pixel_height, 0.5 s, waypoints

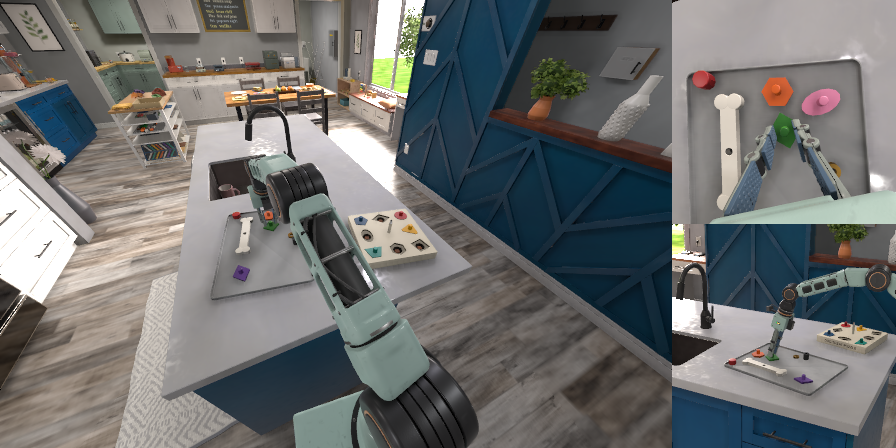R -270 584 704, -11 96 25, 91 0 41, 30. Base. Head -16 41. Camera 630, 0 65 76, 100 0 0

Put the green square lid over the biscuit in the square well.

R269220041499501499470 B500500500
